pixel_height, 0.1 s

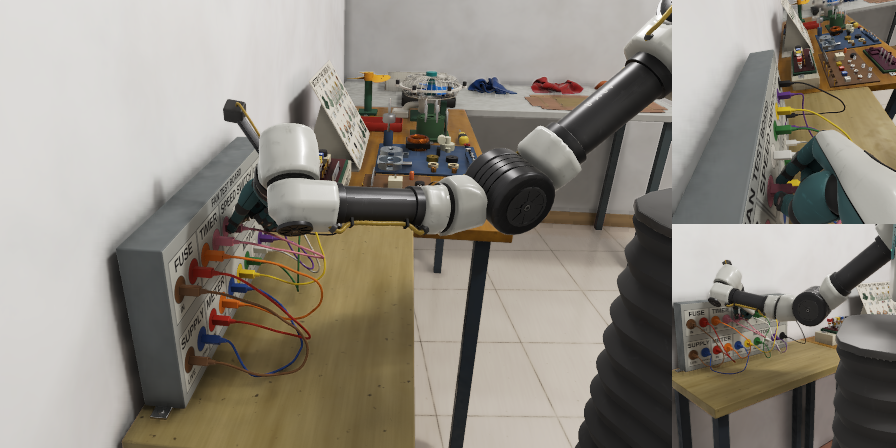R -160 356 779, -67 73 14, 37 17 91, 0, tips 10 39 124, 15 59 127, 7 45 63, -11 43 56, -22 42 51. Base. Camera 532, 0 42 91, 100 0 0

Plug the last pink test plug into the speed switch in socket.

R226222176500504500500t508527487i506466484m500500500r500500500l500500500 B500500500
